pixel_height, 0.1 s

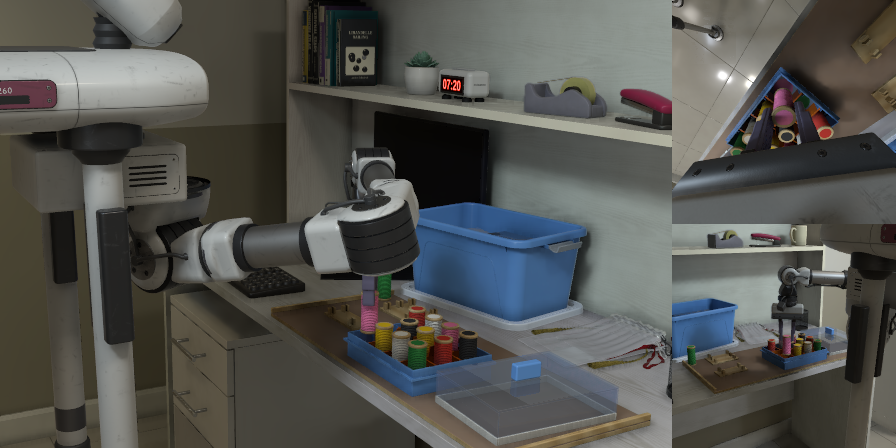R 64 456 1499, 1 100 1, 15 -1 99, 30. Base. Camera 579, 0 22 98, 100 -1 0

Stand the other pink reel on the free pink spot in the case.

R369310096500500500497
